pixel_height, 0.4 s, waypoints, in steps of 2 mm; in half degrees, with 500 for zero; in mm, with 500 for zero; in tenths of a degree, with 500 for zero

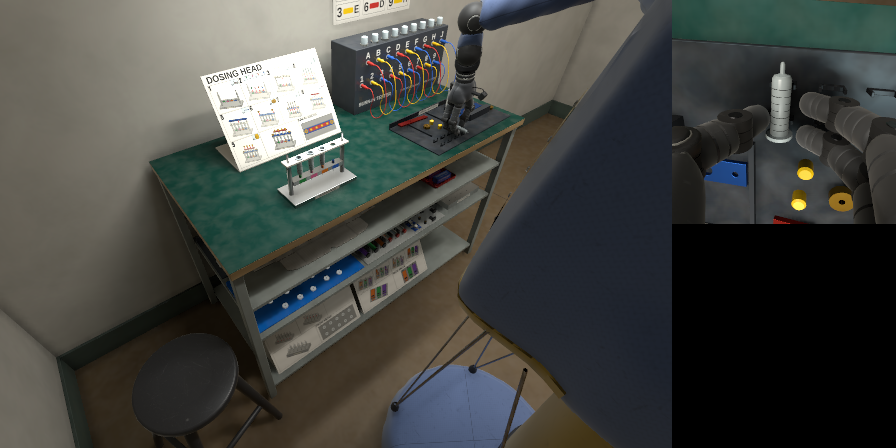R 443 641 1208, 11 99 9, -77 14 -63, 23, tips 0 -24 177, 15 22 178, -15 22 178. Base. Camera 1474, 0 68 73, 100 1 0

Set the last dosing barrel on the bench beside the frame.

R457125417500500500491t500505500i500495500m500496500 B500500500
